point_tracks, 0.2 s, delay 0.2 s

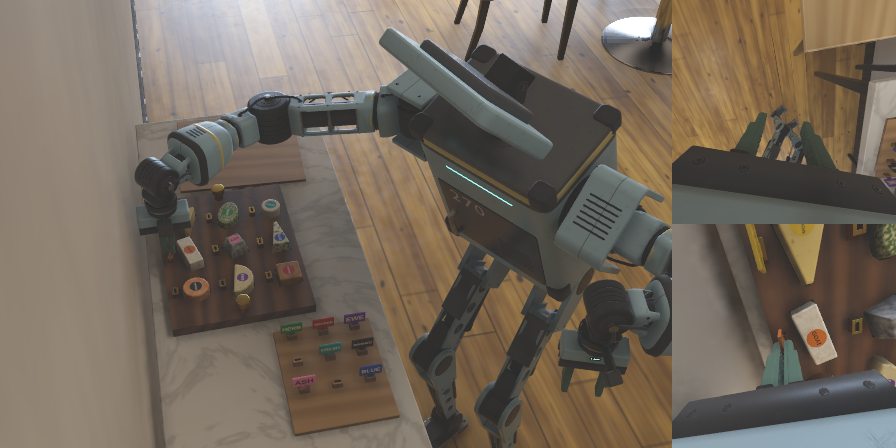R -377 56 1965, -1 73 68, 97 -15 18, 3. L 438 288 1548, -1 73 68, -99 -12 11, 48. Base. Camera 1441, 1 -73 -68
0: (161.3, 208.2, 1.883)
1: (162.8, 248.5, 1.963)
2: (173.0, 246.9, 1.967)
10: (595.3, 341.8, 1.467)
11: (561.6, 382.5, 1.552)
12: (600.5, 387.7, 1.544)
base: (0.000, 0.000, 0.000)

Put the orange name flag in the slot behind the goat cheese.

0: (161.3, 208.4, 1.883)
1: (159.9, 249.1, 1.962)
2: (176.0, 246.6, 1.969)
10: (595.2, 341.9, 1.467)
11: (561.5, 382.5, 1.552)
12: (600.4, 387.8, 1.544)
